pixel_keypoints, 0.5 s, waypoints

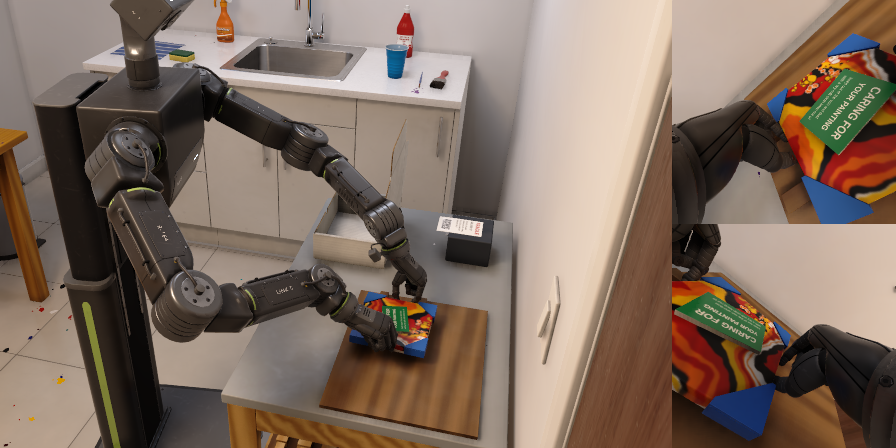R 98 254 1340, 25 83 50, 93 -7 -35, 9, tips 12 24 104, 13 54 105, 5 37 62, -8 34 55, -18 33 50. L 155 175 1474, -21 85 48, -94 -30 12, 9, tips 12 -24 105, 12 -55 106, 5 -37 62, -8 -34 56, -18 -33 50. Base. Camera 1763, 2 -86 -51

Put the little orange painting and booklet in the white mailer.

R534610507539677508555677506t501500501i500500500m500500500r500500500l500500500 L580551496559613496574620496t501500500i500500500m500500500r500500500l500500500 B500500500
